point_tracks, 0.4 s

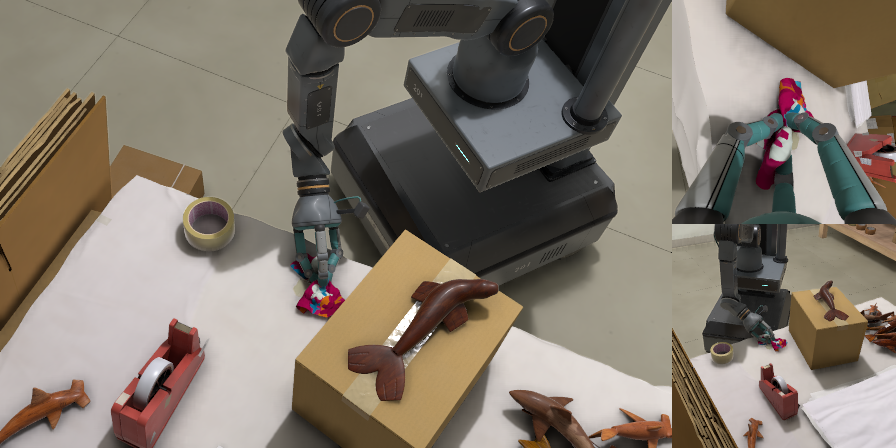R -26 96 1469, 9 100 2, -78 8 -62, 1, tips 0 -9 148, 8 4 149, -7 4 149. Camera 1708, 7 -53 -84
0: (314.6, 210.3, 1.467)
1: (325.2, 275.0, 1.476)
2: (316.2, 276.4, 1.463)
3: (0.000, -0.009, 0.148)
4: (0.008, 0.004, 0.149)
5: (-0.007, 0.004, 0.149)

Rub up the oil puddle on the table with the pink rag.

0: (299.9, 217.0, 1.458)
1: (321.1, 280.3, 1.481)
2: (291.2, 285.3, 1.440)
3: (0.000, 0.023, 0.125)
4: (-0.030, -0.017, 0.112)
5: (0.034, -0.019, 0.110)
